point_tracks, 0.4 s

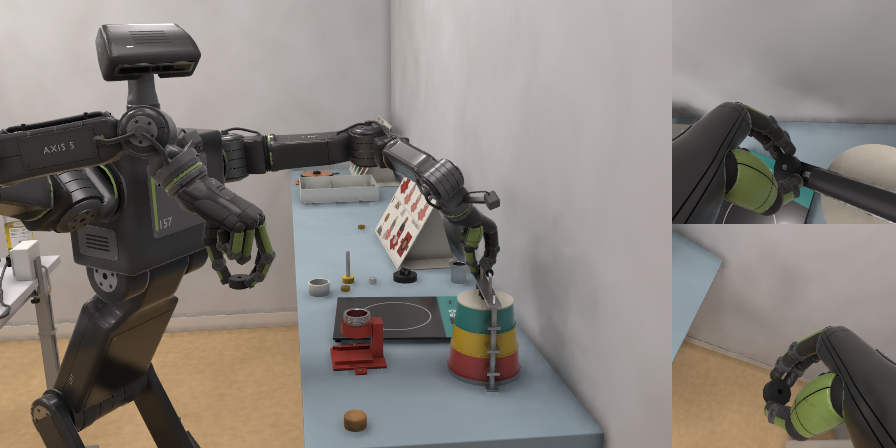R -130 69 972, 4 97 25, 98 1 -19, 21, tips 16 28 124, 25 63 126, 6 64 125, -11 43 56, -22 42 51. L 293 86 1477, 3 96 27, -73 20 -65, 21, tips 16 -30 123, 23 -65 125, 6 -68 125, -10 -40 59, -21 -39 54. Base. Camera 664, -3 -97 -26
0: (232.4, 186.6, 0.942)
1: (224.2, 273.6, 0.976)
2: (253.3, 274.4, 0.968)
3: (0.016, 0.028, 0.124)
4: (0.025, 0.063, 0.126)
5: (0.006, 0.064, 0.125)
6: (-0.011, 0.043, 0.056)
7: (-0.022, 0.042, 0.051)
10: (480.0, 208.4, 1.444)
11: (472.2, 267.6, 1.463)
12: (484.4, 262.8, 1.490)
13: (0.016, -0.030, 0.123)
14: (0.023, -0.065, 0.125)
15: (0.006, -0.068, 0.125)
16: (-0.010, -0.040, 0.059)
17: (-0.021, -0.039, 0.054)
base: (0.000, 0.000, 0.000)

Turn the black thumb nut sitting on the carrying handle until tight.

0: (232.6, 185.9, 0.943)
1: (229.8, 273.1, 0.976)
2: (248.2, 273.6, 0.971)
3: (0.018, 0.052, 0.115)
4: (0.022, 0.050, 0.122)
5: (0.006, 0.054, 0.121)
6: (-0.010, 0.042, 0.056)
7: (-0.022, 0.041, 0.051)
10: (479.3, 208.3, 1.444)
11: (472.4, 265.8, 1.473)
12: (483.3, 264.2, 1.481)
13: (0.015, -0.044, 0.119)
14: (0.022, -0.059, 0.123)
15: (0.006, -0.059, 0.122)
16: (-0.009, -0.041, 0.056)
17: (-0.021, -0.040, 0.051)
